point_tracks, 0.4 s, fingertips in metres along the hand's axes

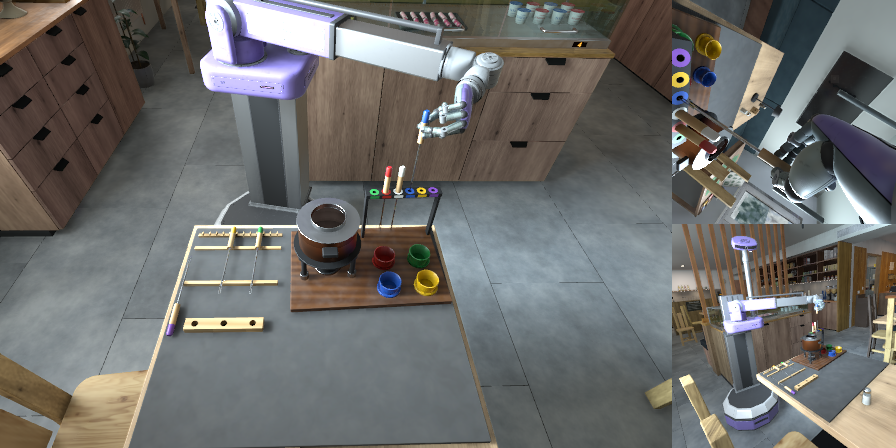R 201 -215 850, -95 30 -1, 24 75 -61, 9, tips 16 35 121, 23 61 122, 7 59 122, -8 29 70, -16 29 62. Base. Camera 841, 3 -69 -72
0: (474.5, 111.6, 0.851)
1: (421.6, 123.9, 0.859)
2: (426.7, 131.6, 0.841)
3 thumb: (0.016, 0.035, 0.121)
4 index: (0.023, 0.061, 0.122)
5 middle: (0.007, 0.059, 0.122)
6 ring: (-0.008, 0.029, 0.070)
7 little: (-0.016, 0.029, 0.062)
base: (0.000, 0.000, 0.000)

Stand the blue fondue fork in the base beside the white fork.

0: (469.9, 126.6, 0.879)
1: (419.4, 139.1, 0.883)
2: (422.7, 144.5, 0.871)
3 thumb: (0.017, 0.051, 0.115)
4 index: (0.022, 0.054, 0.121)
5 middle: (0.005, 0.049, 0.118)
6 ring: (-0.008, 0.029, 0.068)
7 little: (-0.016, 0.029, 0.064)
